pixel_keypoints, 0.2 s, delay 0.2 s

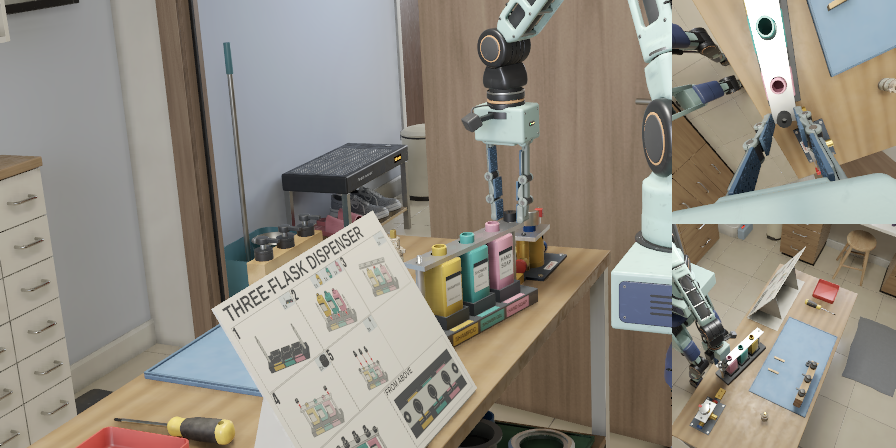R 301 -27 1938, 8 96 28, -79 -11 61, 36. Base. Camera 694, -8 -96 -27

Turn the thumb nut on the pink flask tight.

R669374500677476506666474494 B500500500
